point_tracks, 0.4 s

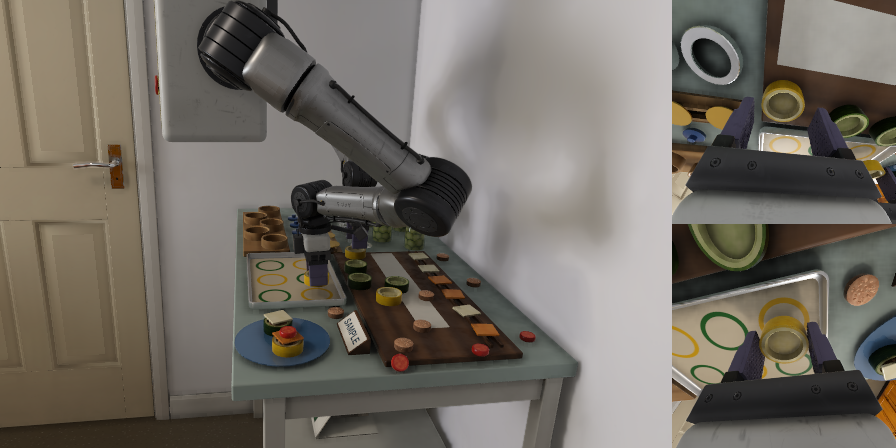R -42 112 1142, 3 95 30, 15 29 -94, 54. L 54 40 1360, -4 95 29, 16 30 -94, 68. Base. Camera 495, 4 -96 -29
0: (313.7, 221.7, 1.106)
1: (314.0, 267.1, 1.177)
2: (317.9, 279.8, 1.107)
10: (358.2, 193.9, 1.325)
11: (358.9, 243.5, 1.319)
12: (352.5, 232.8, 1.401)
base: (0.000, 0.000, 0.000)

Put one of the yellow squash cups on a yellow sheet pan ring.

0: (314.2, 224.9, 1.108)
1: (314.5, 270.1, 1.178)
2: (318.3, 282.8, 1.110)
10: (357.5, 196.3, 1.328)
11: (358.6, 245.5, 1.323)
12: (352.4, 235.4, 1.402)
